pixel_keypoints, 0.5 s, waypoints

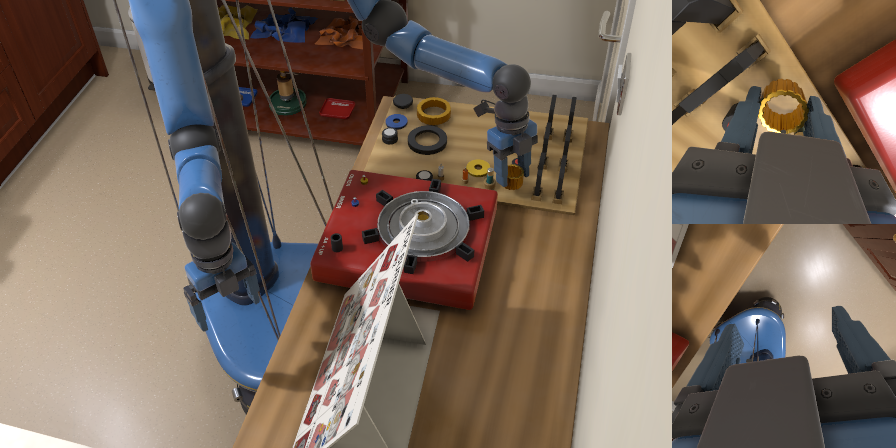R -194 150 1434, 9 73 68, -83 43 -35, 94. L 382 -107 1736, 15 77 62, -89 38 -26, 47. Base. Camera 1259, -8 -70 -71

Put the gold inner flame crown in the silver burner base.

R378554500418602500362646500 L641332438631415442655400440 B500500500
